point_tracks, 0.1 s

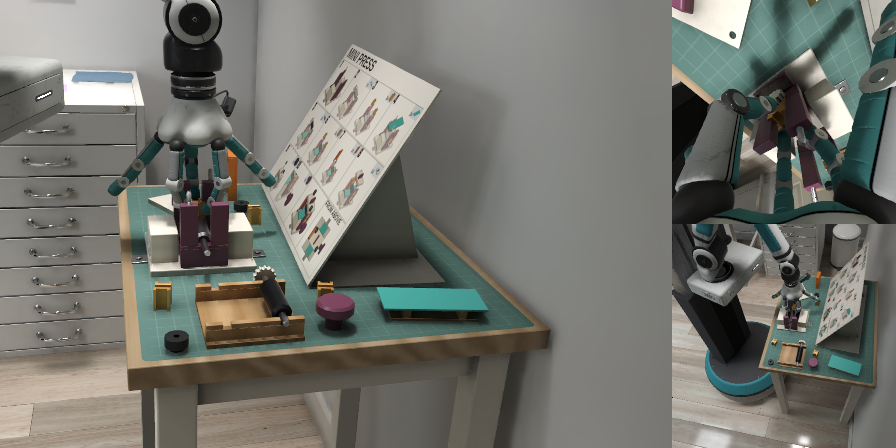R -198 -33 1013, -5 93 35, 28 35 -89, 33, tips 0 -27 147, 113 -37 129, 14 19 147, -13 19 147, -109 -35 133. Base. Camera 411, 7 -93 -35
0: (193.2, 115.9, 0.970)
1: (192.9, 193.7, 1.037)
2: (197.0, 205.8, 0.990)
3: (0.000, -0.027, 0.147)
4: (0.113, -0.037, 0.129)
5: (0.014, 0.019, 0.147)
6: (-0.013, 0.019, 0.147)
7: (-0.109, -0.035, 0.133)
base: (0.000, 0.000, 0.000)

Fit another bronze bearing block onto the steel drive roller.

0: (192.5, 114.6, 0.972)
1: (192.3, 192.5, 1.037)
2: (196.2, 204.3, 0.991)
3: (0.000, -0.024, 0.147)
4: (0.112, -0.036, 0.130)
5: (0.014, 0.018, 0.146)
6: (-0.014, 0.019, 0.147)
7: (-0.113, -0.036, 0.129)
